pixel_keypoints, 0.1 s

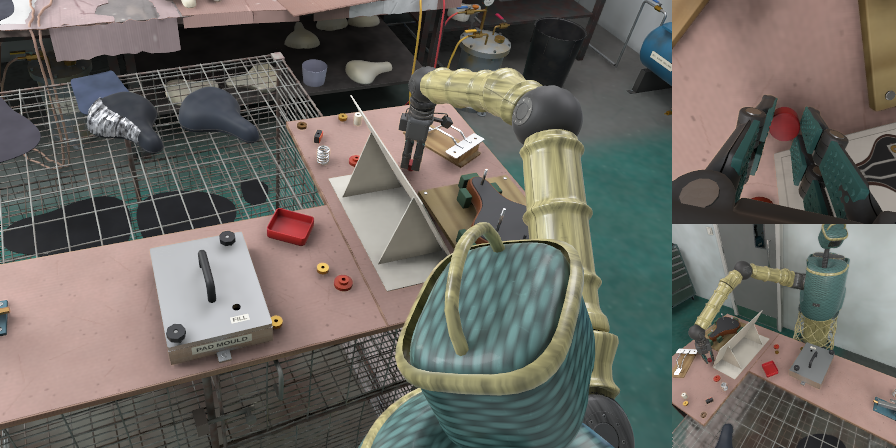R 206 -175 1642, -7 72 69, -24 66 -71, 27. Base. Camera 1906, 7 -72 -69

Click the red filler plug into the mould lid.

R583332477576386473575393484
